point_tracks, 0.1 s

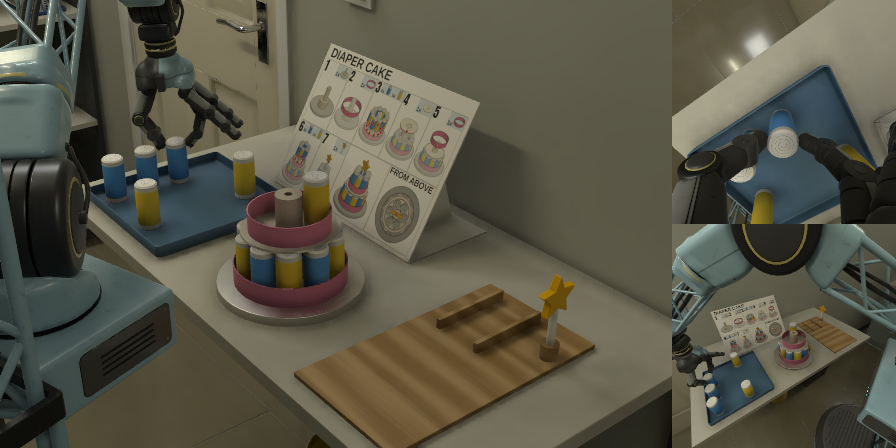R -322 -173 1897, 7 88 47, 100 -7 -1, 36, tips 0 -32 176, 30 123 158, 0 28 178, -30 123 158. Base. Camera 839, 0 -88 -47
0: (165.3, 79.8, 1.840)
1: (160.7, 137.7, 1.897)
2: (188.4, 135.6, 1.896)
3: (0.000, -0.032, 0.176)
4: (0.030, 0.123, 0.158)
5: (0.000, 0.028, 0.178)
6: (-0.030, 0.123, 0.158)
base: (0.000, 0.000, 0.000)

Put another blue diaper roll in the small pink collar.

0: (165.3, 70.3, 1.827)
1: (165.3, 128.5, 1.884)
2: (183.8, 127.1, 1.883)
3: (0.000, -0.014, 0.170)
4: (0.030, 0.115, 0.164)
5: (0.000, 0.001, 0.167)
6: (-0.030, 0.115, 0.164)
